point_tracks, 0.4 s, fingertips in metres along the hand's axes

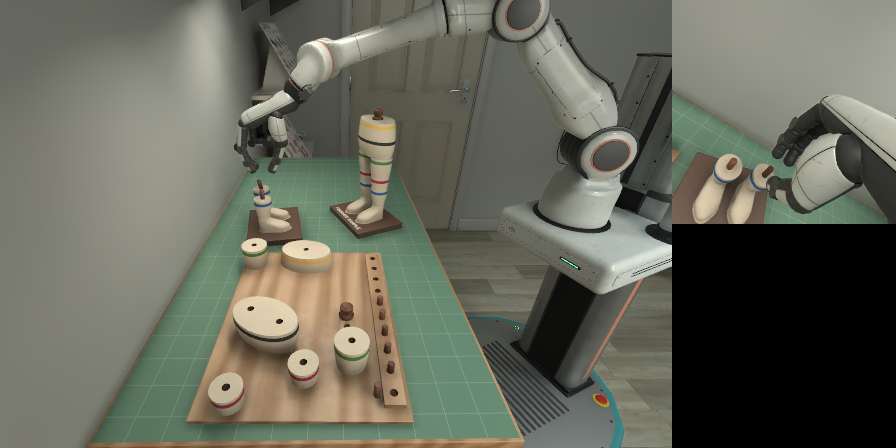R -191 -153 893, -8 86 50, -100 -9 0, 26, tips 22 43 176, 33 90 178, 9 90 178, -14 57 94, -30 56 84. Base. Camera 492, 1 -87 -50
0: (260.3, 117.8, 0.833)
1: (270.5, 165.2, 0.893)
2: (253.0, 163.6, 0.893)
3 thumb: (0.022, 0.043, 0.176)
4 index: (0.033, 0.090, 0.178)
5 middle: (0.009, 0.090, 0.178)
6 ring: (-0.014, 0.057, 0.094)
7 little: (-0.030, 0.056, 0.084)
base: (0.000, 0.000, 0.000)

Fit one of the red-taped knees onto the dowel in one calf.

0: (263.1, 124.9, 0.780)
1: (281.4, 175.1, 0.842)
2: (247.4, 173.1, 0.836)
3 thumb: (0.021, 0.024, 0.176)
4 index: (0.033, 0.109, 0.178)
5 middle: (0.009, 0.109, 0.178)
